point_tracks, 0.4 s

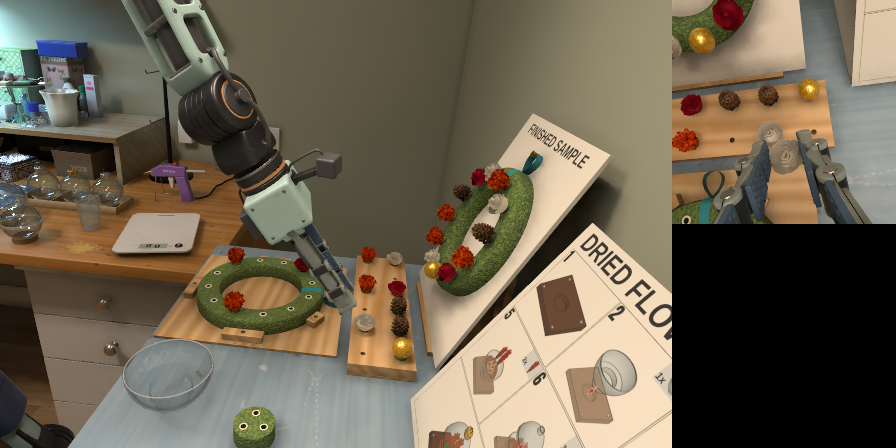R 6 89 623, 50 78 39, 7 41 -91, 28. Camera 410, 7 -91 -40
0: (292.7, 219.6, 0.576)
1: (338.0, 278.9, 0.645)
2: (340.8, 297.8, 0.601)

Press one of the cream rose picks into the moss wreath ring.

0: (258.0, 205.2, 0.621)
1: (303.6, 262.7, 0.688)
2: (303.9, 278.1, 0.647)
